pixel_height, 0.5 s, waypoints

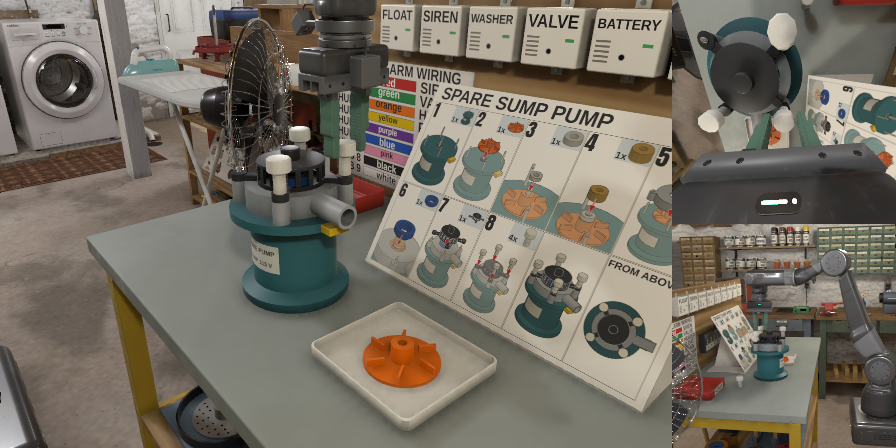R 10 183 660, 0 100 0, 73 0 68, 36. Base. Camera 396, 0 41 91, 100 1 0

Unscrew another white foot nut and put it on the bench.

R344144213500626500500 B500500500
